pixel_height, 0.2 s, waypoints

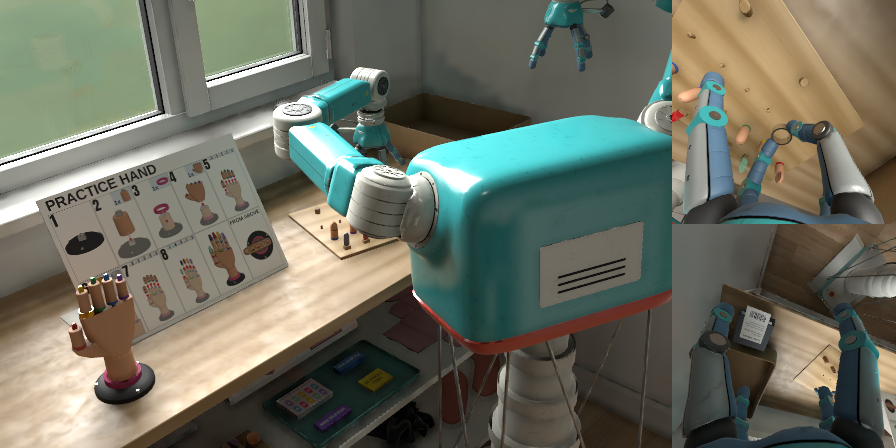R 468 469 1643, 0 100 0, -94 0 -35, 126, tips 0 -73 123, 72 0 123, 0 72 123, -72 0 123. L 41 703 1610, 0 100 0, -55 -1 84, 18, tips 0 13 123, 81 0 120, 0 -19 124, -85 0 117. Base. Camera 797, -3 46 89, 100 7 0

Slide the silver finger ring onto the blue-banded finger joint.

R560058328500500500500 L359175108500502499486t500493497i500500500m500512495r498500499 B500500500
